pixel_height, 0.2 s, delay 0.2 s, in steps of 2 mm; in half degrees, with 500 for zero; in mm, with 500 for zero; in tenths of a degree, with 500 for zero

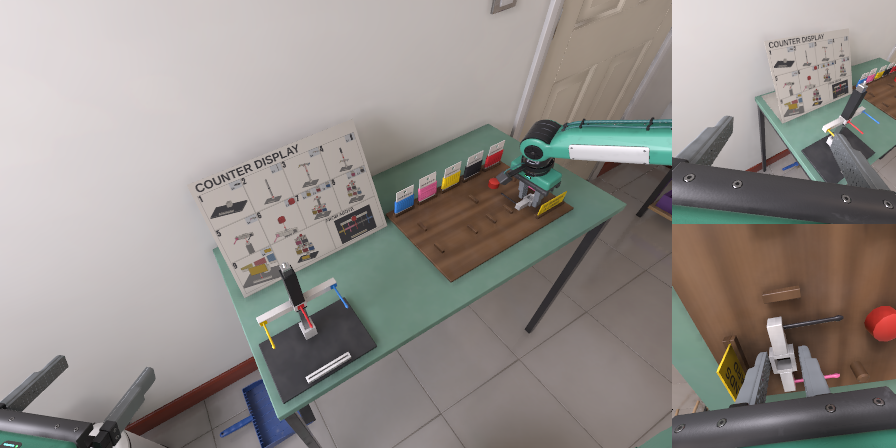R 452 709 690, 20 98 10, -50 1 87, 33. L -341 415 154, 8 40 91, 99 9 -13, 110. Base. Camera 1515, -8 74 67, 99 11 0

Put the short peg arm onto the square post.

R529198401500500500500 L099373550 B500500500
